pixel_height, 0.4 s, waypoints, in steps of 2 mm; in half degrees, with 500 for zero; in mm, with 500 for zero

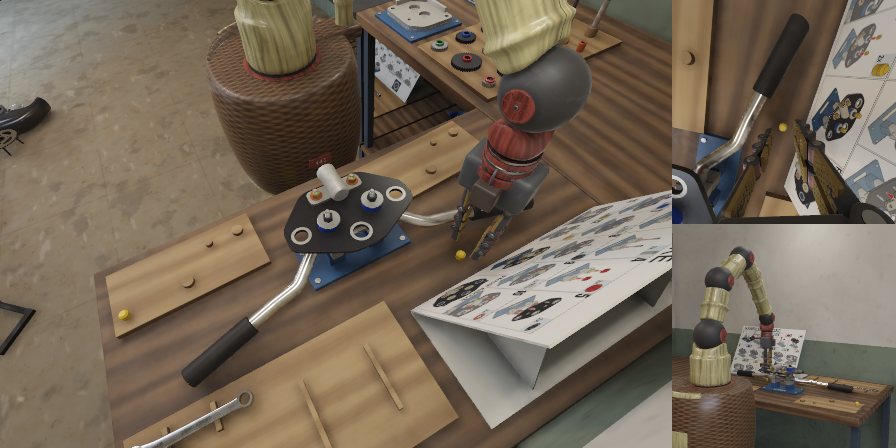R 190 507 319, -1 100 1, 73 2 -69, 32. Camera 1422, -6 82 57, 100 7 0

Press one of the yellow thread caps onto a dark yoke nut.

R466243447499500499500
